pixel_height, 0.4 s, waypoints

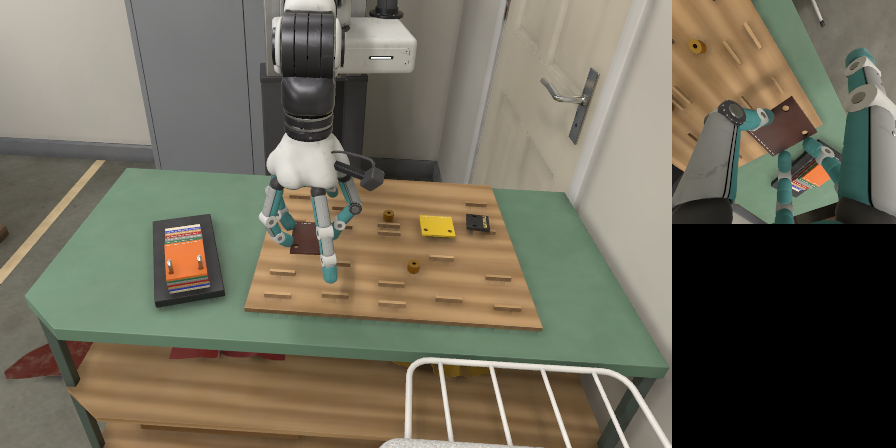R -24 420 584, 0 100 0, -100 0 1, 50, tips 0 -33 146, 99 -32 140, 19 27 145, -19 27 145, -100 -32 140. Base. Camera 540, 2 57 82, 100 -3 0

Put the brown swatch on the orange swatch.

R228224117500477500485t500505498i494502504m499496499r501497499l499500500 B500500500
